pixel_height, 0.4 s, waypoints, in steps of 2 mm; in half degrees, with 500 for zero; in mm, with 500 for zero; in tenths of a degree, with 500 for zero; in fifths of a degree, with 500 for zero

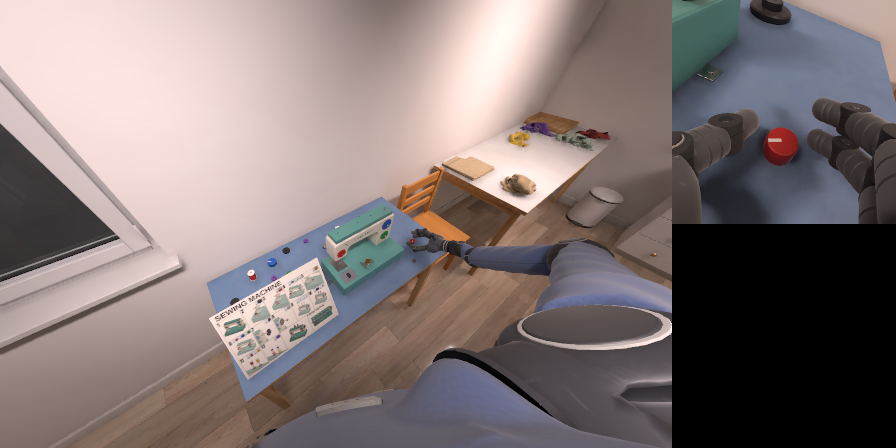R 433 969 838, -62 45 64, 62 -21 75, 44, tips 0 -34 177, 15 34 178, -15 32 178. Base. Head -20 45. Camera 1745, 0 71 70, 100 1 0

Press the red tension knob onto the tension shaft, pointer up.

R413236396500499500499t500500500i500498500m500501501 B500500500 E503499
